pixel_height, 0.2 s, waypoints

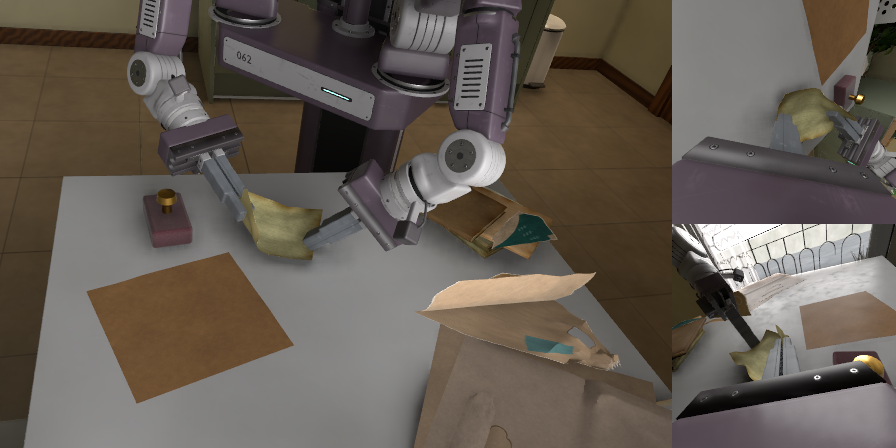R -53 511 675, 61 37 -70, -77 6 -64, 2. L 54 542 667, -64 74 19, -71 -67 22, 0. Camera 559, 10 61 79, 99 -16 0

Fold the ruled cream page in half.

R240201056516520480498 L314239014500500498501
